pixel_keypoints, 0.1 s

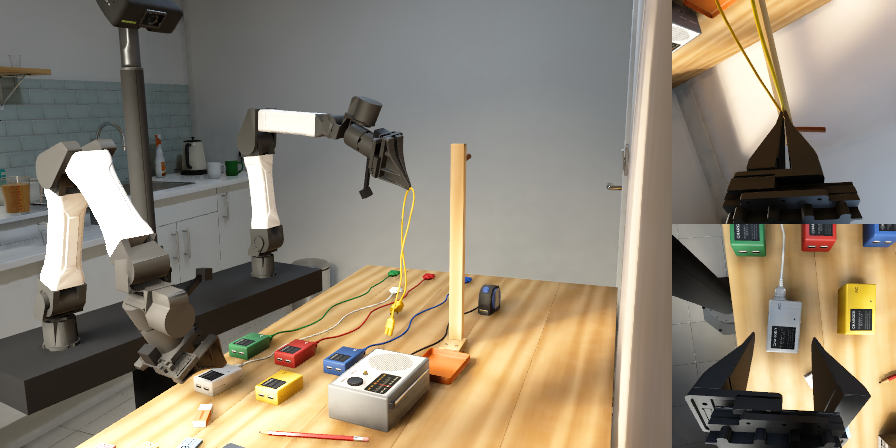R -234 242 1120, 32 78 54, 81 8 -59, 73. L 158 -87 1384, 64 47 -60, 76 -27 60, 1. Camera 503, -2 -98 -18

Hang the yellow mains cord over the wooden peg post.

R342627500355689500389704500 L534393499576420501571422503
